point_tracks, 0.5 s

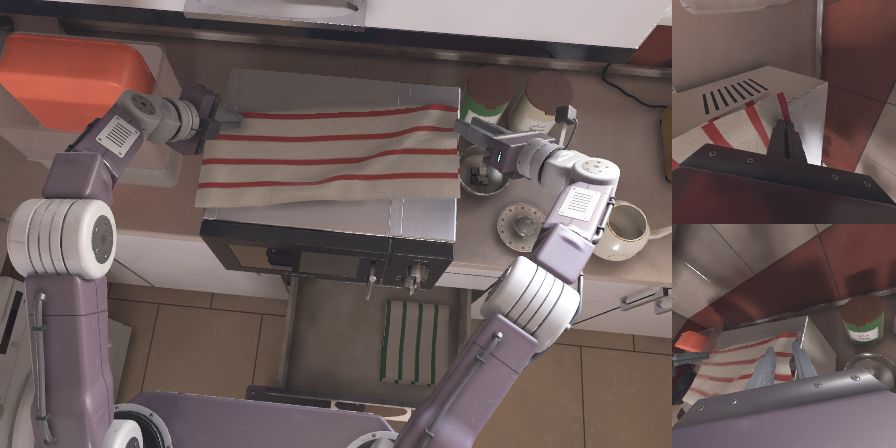R 241 -177 999, -52 -47 72, 85 -18 50, 29. L -194 -197 1042, 40 -17 90, 42 -84 -35, 3. Camera 2122, 0 -32 -95
0: (518.3, 149.7, 0.913)
1: (458.1, 126.3, 0.986)
2: (477.8, 123.9, 1.011)
10: (191.8, 118.8, 0.934)
11: (234.4, 113.2, 1.038)
12: (230.2, 124.2, 1.046)

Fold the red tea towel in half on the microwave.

0: (543.5, 155.7, 0.853)
1: (473.4, 139.6, 0.931)
2: (498.0, 127.7, 0.953)
10: (192.3, 119.2, 0.936)
11: (235.2, 112.9, 1.039)
12: (230.2, 125.7, 1.049)
